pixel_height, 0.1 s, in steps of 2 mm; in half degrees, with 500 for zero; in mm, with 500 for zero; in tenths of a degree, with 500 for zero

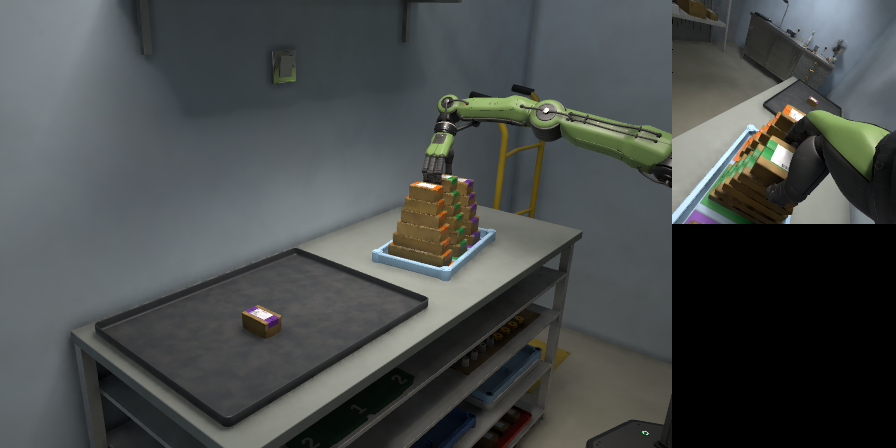R 316 462 1653, 7 100 -7, -53 -2 -85, 62, tips 16 8 124, 21 85 126, 4 84 125, -13 85 122. Base. Camera 1438, 1 34 94, 100 -2 0

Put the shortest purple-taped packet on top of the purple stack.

R441180488500500500503t499499500i500502500m500502500r500502500 B500500500
